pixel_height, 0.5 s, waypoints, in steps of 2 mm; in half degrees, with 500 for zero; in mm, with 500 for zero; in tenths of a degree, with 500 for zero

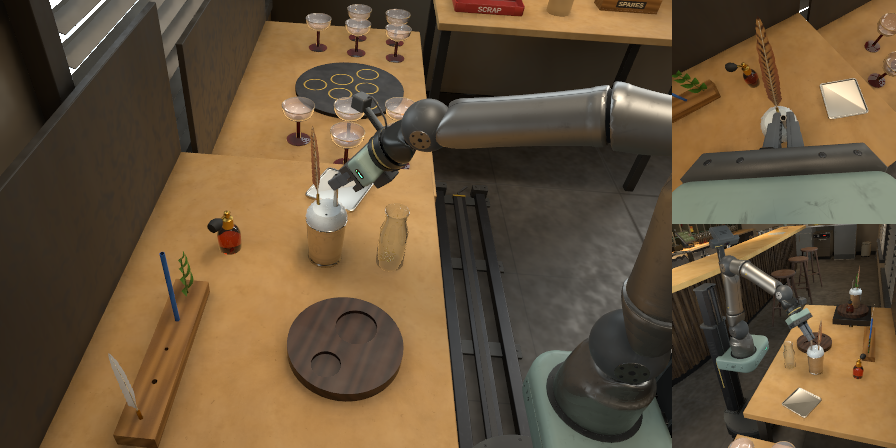R 31 608 788, -55 75 35, 53 -1 85, 7. Base. Camera 1653, 3 67 74, 100 -4 0

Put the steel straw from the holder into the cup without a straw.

R337183519500500500499 B500500500
